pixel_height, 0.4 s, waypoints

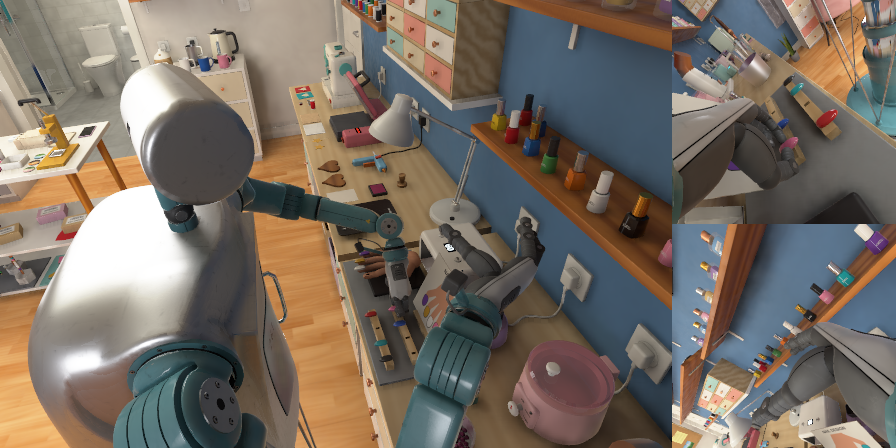R 185 380 484, -7 -14 99, 99 9 9, 96, tips 15 -12 123, 21 106 124, 4 106 125. L 85 832 745, 0 100 0, -18 0 98, 3, tips 18 -33 107, 18 -58 108, 6 -44 69. Base. Camera 863, -5 59 81, 100 9 0

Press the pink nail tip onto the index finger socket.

R486228483500500500500 L396307040501500500497t501496498i501503498m500500497 B500500500
